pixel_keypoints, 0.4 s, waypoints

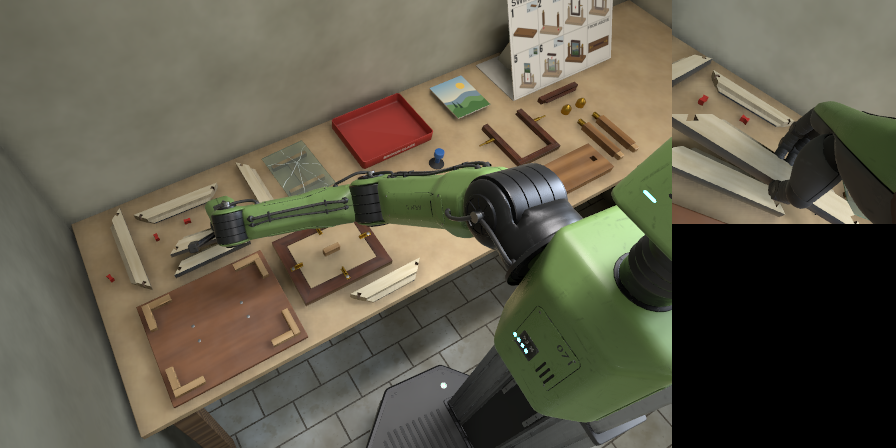R -269 15 1183, -5 47 88, -40 -82 42, 23, tips 15 28 124, 23 66 125, 7 66 126, -10 43 56. Base. Camera 1922, 1 -54 -84

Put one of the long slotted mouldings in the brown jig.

R442514458446559463445543459t501517495i499493498m499490496r500500500 B500500500
